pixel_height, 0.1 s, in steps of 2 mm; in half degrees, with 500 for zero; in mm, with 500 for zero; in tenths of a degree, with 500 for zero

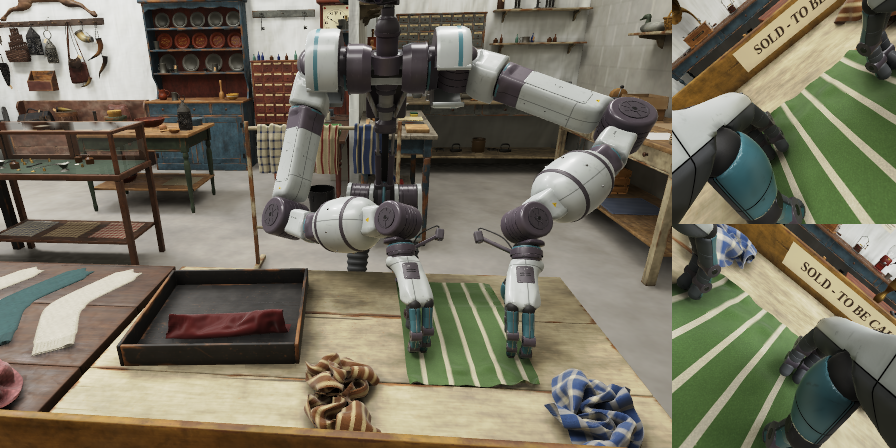R 164 581 832, 0 100 -2, 7 -2 -100, 65, tips 22 15 153, 30 101 154, 6 101 154. L 370 581 808, 1 100 -3, 21 3 98, 65, tips 21 -15 153, 30 -101 154, 6 -101 155. Base. Camera 1402, -1 36 93, 100 2 0

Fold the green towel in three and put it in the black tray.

R414332410500500500493t500504500i500495500m500496500 L512338410500500500493t500496500i500505500m500504500 B500500500
